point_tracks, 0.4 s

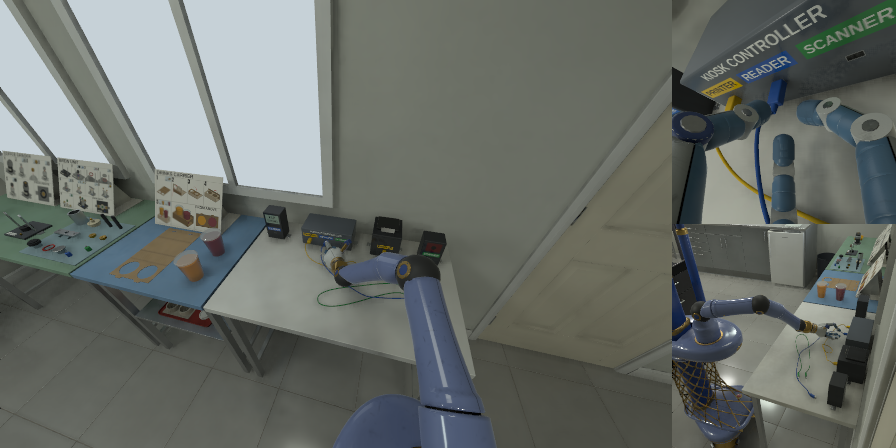R -30 113 1025, -24 -29 93, 38 85 36, 23, tips 0 -20 147, 17 10 147, -17 10 147. Base. Camera 779, 0 -79 -62
0: (334.7, 259.0, 0.914)
1: (326.6, 243.8, 1.017)
2: (330.3, 251.4, 1.033)
3: (0.000, -0.020, 0.147)
4: (0.017, 0.010, 0.147)
5: (-0.017, 0.010, 0.147)
base: (0.000, 0.000, 0.000)

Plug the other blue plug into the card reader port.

0: (334.3, 258.4, 0.889)
1: (326.0, 243.4, 0.994)
2: (329.9, 251.4, 1.009)
3: (0.000, -0.020, 0.146)
